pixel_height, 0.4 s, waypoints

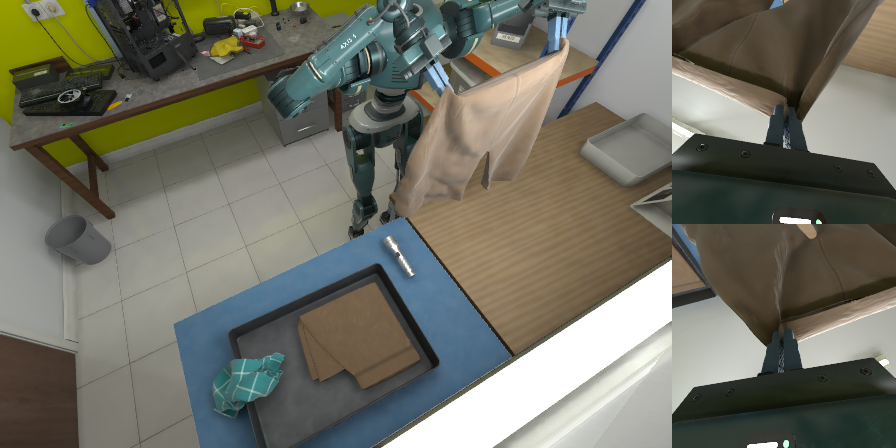R 224 434 625, 59 67 -46, 75 -23 62, 3. L 511 425 767, -2 65 -76, 95 24 18, 4. Base. Camera 1021, -4 84 54, 100 4 0

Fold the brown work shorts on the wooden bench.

R444098571527503520497 L553054579533496509496
